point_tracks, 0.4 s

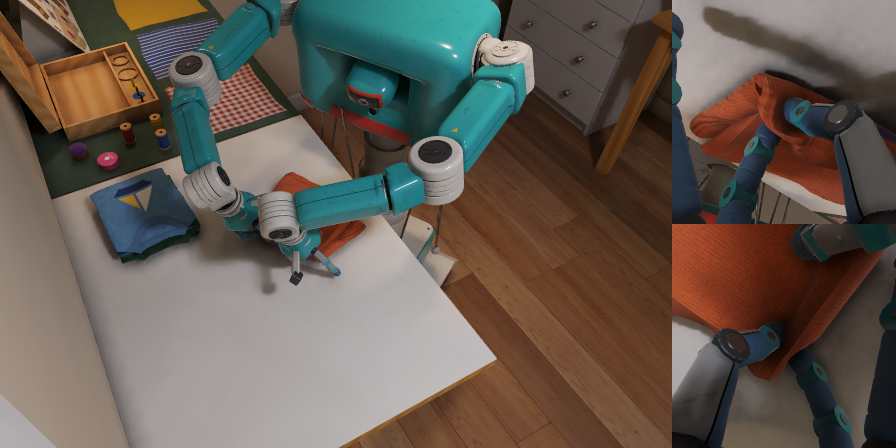R -164 7 1242, 34 37 87, -60 79 -10, 4, tips 0 -7 125, 84 0 118, 0 10 124, -75 0 122. L -53 54 1202, 23 32 92, -66 74 -9, 2, tips 0 8 123, 75 0 122, 0 -8 124, -75 0 122. Base. Camera 982, 0 -65 -76
0: (231.7, 204.2, 1.138)
1: (262.5, 221.9, 1.243)
2: (255.7, 230.7, 1.241)
3: (0.000, -0.007, 0.125)
4: (0.084, 0.000, 0.118)
5: (0.000, 0.010, 0.124)
6: (-0.075, 0.000, 0.122)
10: (292.7, 231.1, 1.092)
11: (306.2, 252.6, 1.201)
12: (313.3, 244.7, 1.203)
13: (0.000, 0.008, 0.123)
14: (0.075, 0.000, 0.122)
15: (0.000, -0.008, 0.124)
16: (-0.075, 0.000, 0.122)
base: (0.000, 0.000, 0.000)

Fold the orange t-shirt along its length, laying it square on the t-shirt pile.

0: (230.7, 205.2, 1.134)
1: (266.7, 216.8, 1.241)
2: (249.2, 238.9, 1.235)
3: (0.000, -0.029, 0.123)
4: (0.096, 0.000, 0.109)
5: (0.000, 0.030, 0.123)
6: (-0.093, 0.000, 0.112)
10: (291.3, 232.9, 1.088)
11: (298.8, 261.2, 1.196)
12: (318.3, 239.5, 1.202)
13: (0.000, 0.030, 0.124)
14: (0.092, 0.000, 0.112)
15: (0.000, -0.030, 0.123)
16: (-0.094, 0.000, 0.110)
